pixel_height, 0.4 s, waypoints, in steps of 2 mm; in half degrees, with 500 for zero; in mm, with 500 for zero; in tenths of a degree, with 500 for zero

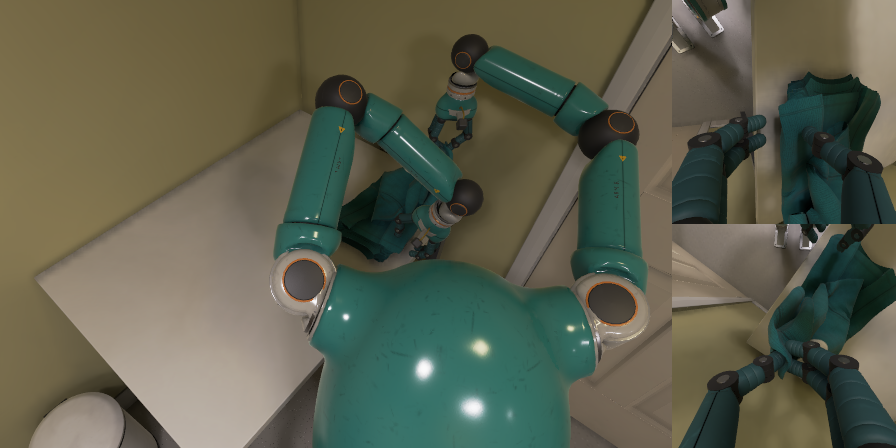R 270 641 814, 0 100 0, -100 0 -1, 0, tips 0 -6 142, 12 9 145, -12 8 145. L 179 795 648, -31 91 27, -71 -42 57, 39, tips 0 29 146, 12 -27 147, -12 -27 147. Base. Camera 1646, 0 75 66, 100 -1 0

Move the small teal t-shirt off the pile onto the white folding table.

R445147503t500518490i500484493m500485493 L406246415501500501501t500500500i500500500m500500500 B500500500
